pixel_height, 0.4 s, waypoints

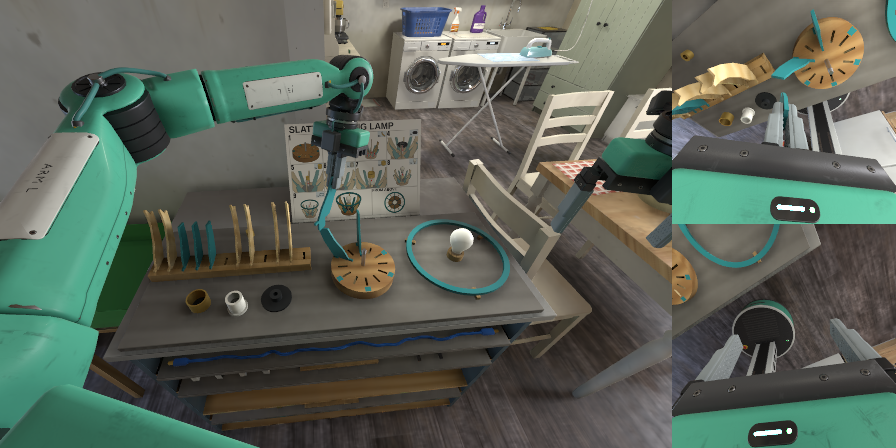R 378 266 278, 0 100 0, 97 0 -24, 110. L -6 347 517, -14 97 -22, 84 0 -55, 4. Base. Head 14 42. Camera 603, 0 68 74, 100 0 0

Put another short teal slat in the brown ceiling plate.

R608229338 L385190234500532500496 B500500500
